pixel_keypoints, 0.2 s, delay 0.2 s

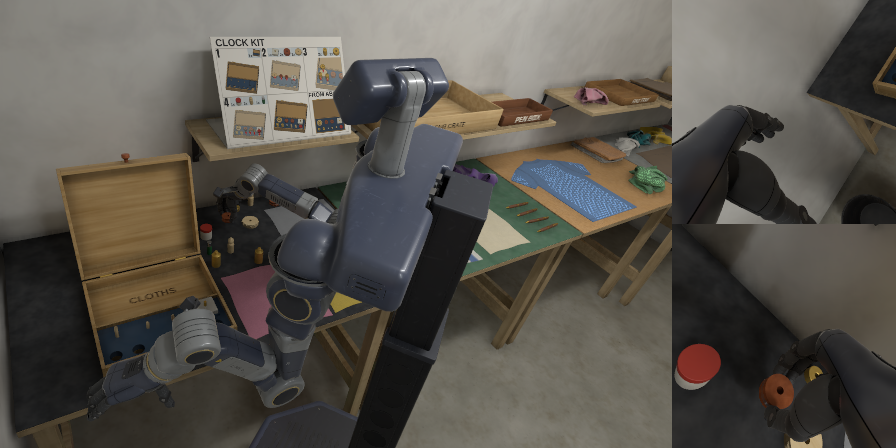R -362 -29 1554, -16 79 59, -64 -54 55, 31, tips 15 23 124, 24 70 126, 6 68 125, -10 42 56, -22 42 51. L -362 319 836, -16 79 59, 99 9 14, 96, tips 15 12 123, 21 -106 124, 4 -106 125, -13 -107 122, -28 -104 102. Base. Camera 996, 15 -79 -59

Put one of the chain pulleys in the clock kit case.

R407451464409502468402493463t502514497i499492498m500494498r499502499l501499501 L293701500
